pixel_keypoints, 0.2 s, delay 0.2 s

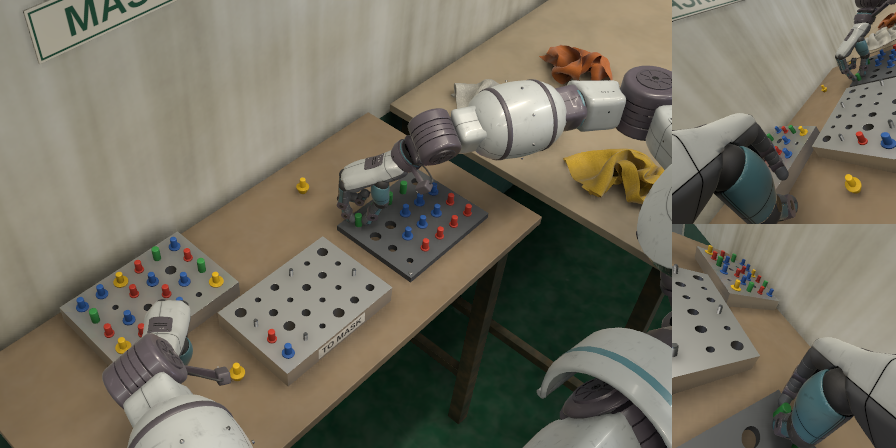R 47 -16 1642, -8 69 72, -98 -19 8, 1, tips 21 43 153, 24 74 155, 9 54 91. L -252 208 1302, -5 51 86, 12 86 -50, 11, tips 21 -36 153, 23 -80 155, 9 -54 93. Base. Camera 2031, 1 -69 -72

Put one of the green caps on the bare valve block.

R528420498526486498519484498t500505499i500495499m500499494 L335646500344705499344675501t500500500i500500500m500500500 B500500500
